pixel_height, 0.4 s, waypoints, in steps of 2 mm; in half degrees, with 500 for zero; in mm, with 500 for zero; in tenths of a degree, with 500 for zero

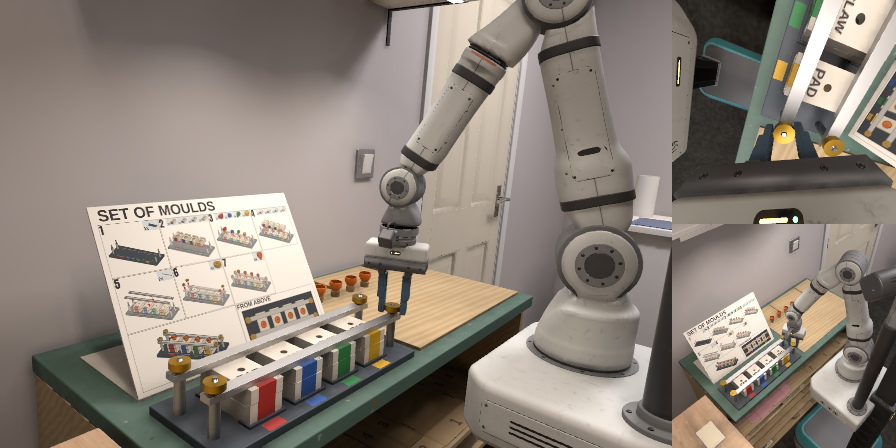R 124 313 880, 0 100 0, -96 0 27, 28. Base. Camera 1286, 1 18 98, 100 -6 0

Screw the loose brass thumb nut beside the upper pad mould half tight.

R392305486500607500493 B500500500
